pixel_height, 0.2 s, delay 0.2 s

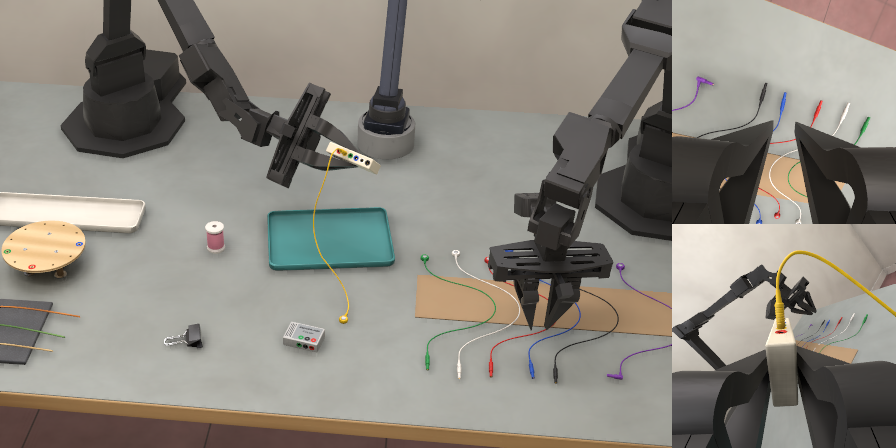R 32 816 1250, 86 10 -50, -40 73 -55, 14. L 273 921 1034, -5 100 -3, -99 -5 -12, 20. Camera 1005, 1 60 80, 100 -1 0

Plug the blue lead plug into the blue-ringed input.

R352158189500500500490 L535345038504525497499
